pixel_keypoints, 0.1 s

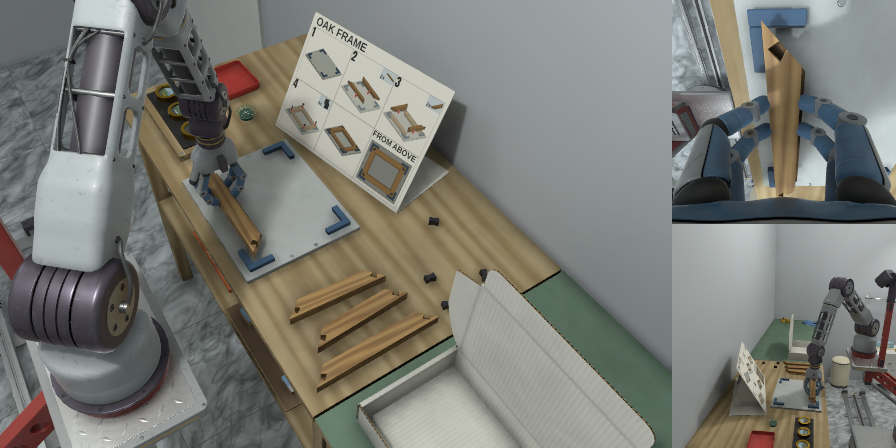R -256 -73 1378, -1 65 76, 84 -41 36, 28, tips 18 -22 146, 18 22 146, -18 22 146, -18 -22 146. Base. Camera 1884, 1 -64 -76

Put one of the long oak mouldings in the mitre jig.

R377390499378454501391444497t500518493i500474489m500474489r500526490 B500500500
